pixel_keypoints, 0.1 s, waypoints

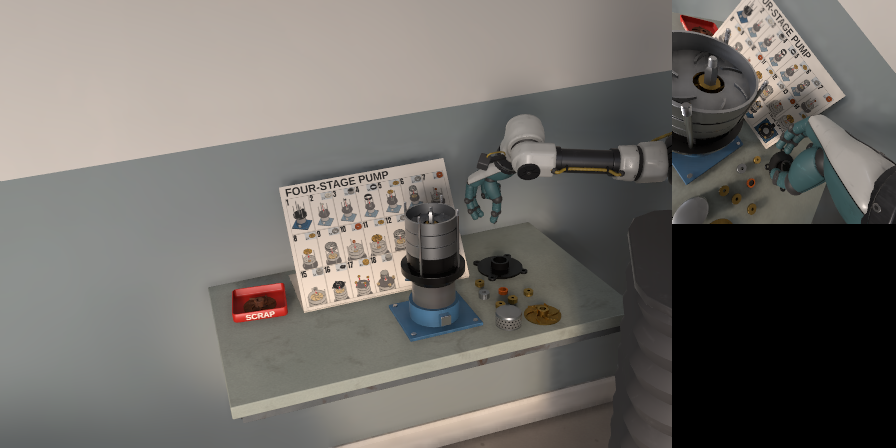R 333 -20 1549, 13 91 40, -59 -25 77, 30, tips 15 24 124, 24 69 126, 6 69 125, -10 40 66, -22 39 59. Base. Camera 880, -9 -90 -43

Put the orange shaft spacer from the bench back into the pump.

R658477533670553531651542533t500499500i500501500m500501500r500500500l500500500 B500500500
